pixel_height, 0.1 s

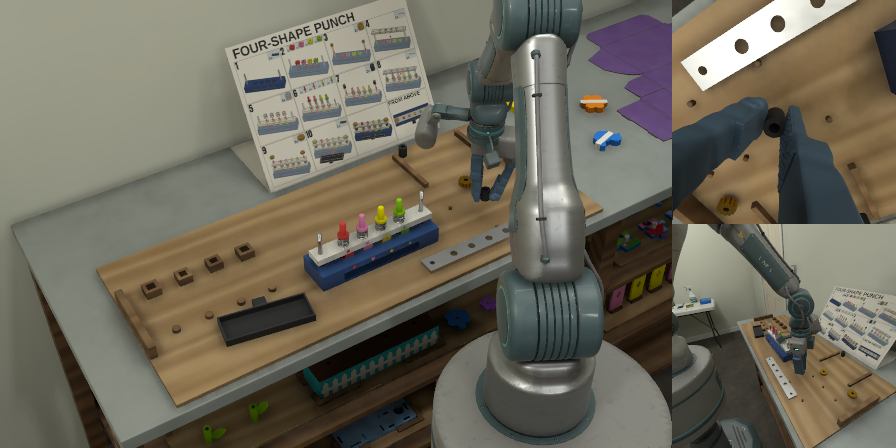R 236 1113 1398, 0 100 1, -97 -1 26, 16. Base. Camera 1174, -2 65 76, 100 4 0

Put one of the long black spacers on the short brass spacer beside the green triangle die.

R467174113500515500484 B500500500
